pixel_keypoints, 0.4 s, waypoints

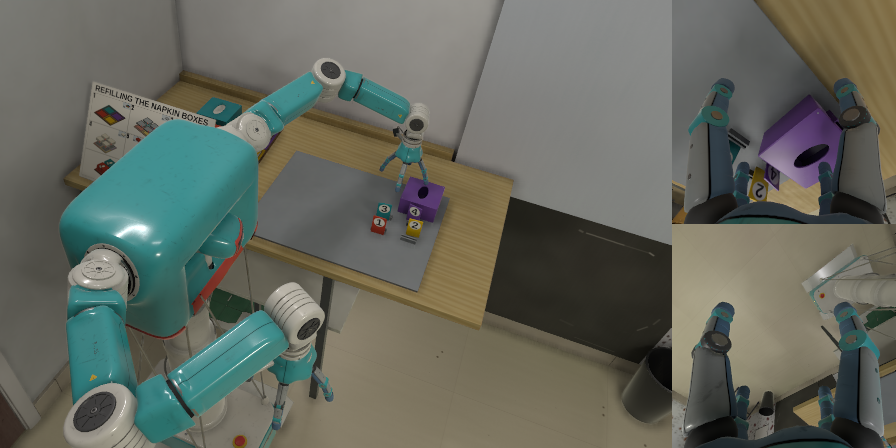R -82 283 970, -10 71 70, 23 -67 71, 126, tips 0 -73 124, 73 0 123, 0 73 123, -72 0 123. L 216 -156 1759, -10 71 70, 34 -64 69, 126, tips 0 72 123, 72 0 123, 0 -73 123, -73 0 123. Base. Camera 2023, 9 -71 -70

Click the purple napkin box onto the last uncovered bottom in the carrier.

R455682501441792503464688499t500500500i500500500m500499500r500500500 L573379500571405500559445500i500500500m500500500r500500500 B553502468
